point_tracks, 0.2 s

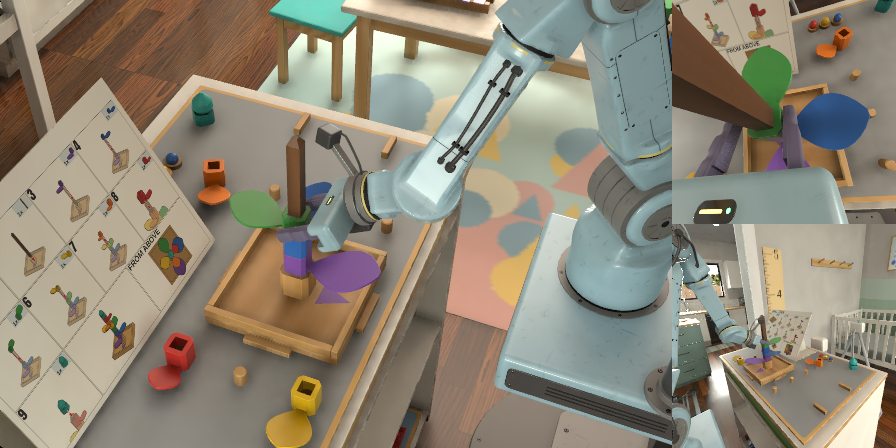R -45 -21 1244, -81 12 58, 37 -65 66, 49. Base. Camera 1036, 1 -70 -71
0: (376.4, 194.8, 1.175)
1: (291.6, 224.0, 1.221)
2: (311.8, 191.2, 1.267)
base: (0.000, 0.000, 0.000)

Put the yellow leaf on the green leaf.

0: (387.5, 191.4, 1.168)
1: (301.7, 221.0, 1.214)
2: (321.7, 188.1, 1.260)
